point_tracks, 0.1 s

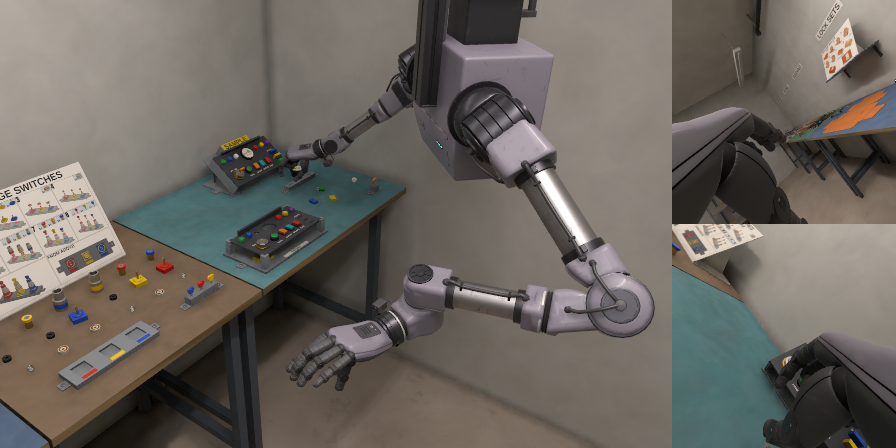R -160 -167 2084, -38 70 61, -92 -37 -15, 21, tips 15 22 124, 23 71 125, 5 43 74, -11 40 66, -27 38 59. L -31 267 1058, -57 82 10, 66 38 65, 96, tips 15 12 123, 26 -105 124, 5 -106 125, -16 -106 122, -40 -102 103. Base. Camera 981, 1 -87 -49
0: (300.3, 147.2, 2.010)
1: (293.7, 176.5, 2.087)
2: (282.7, 172.0, 2.081)
3: (0.015, 0.022, 0.124)
4: (0.023, 0.071, 0.125)
5: (0.005, 0.043, 0.074)
6: (-0.011, 0.040, 0.066)
7: (-0.027, 0.038, 0.059)
10: (356.5, 321.5, 1.046)
11: (339.0, 383.6, 1.095)
12: (293.6, 369.1, 1.020)
13: (0.015, 0.012, 0.123)
14: (0.026, -0.105, 0.124)
15: (0.005, -0.106, 0.125)
16: (-0.016, -0.106, 0.122)
17: (-0.040, -0.102, 0.103)
base: (0.000, 0.000, 0.000)

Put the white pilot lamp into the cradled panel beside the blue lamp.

0: (307.8, 146.0, 2.036)
1: (302.3, 172.3, 2.124)
2: (291.5, 168.0, 2.118)
6: (-0.012, 0.041, 0.065)
10: (356.7, 321.4, 1.046)
11: (339.1, 383.5, 1.096)
12: (293.8, 369.1, 1.021)
